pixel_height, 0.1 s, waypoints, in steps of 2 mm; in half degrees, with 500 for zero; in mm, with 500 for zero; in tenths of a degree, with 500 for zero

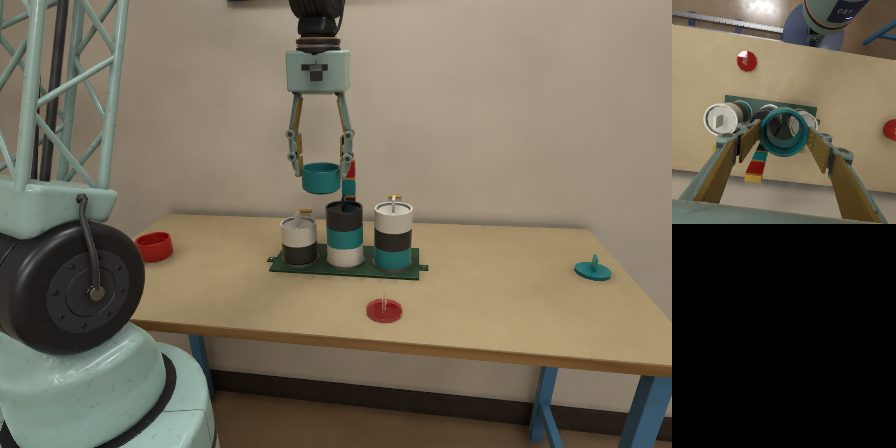R -42 253 919, -3 100 0, -98 -2 18, 88. Base. Camera 1289, -1 39 92, 100 3 0

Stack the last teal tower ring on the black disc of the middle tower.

R342167514501500497491 B500500500
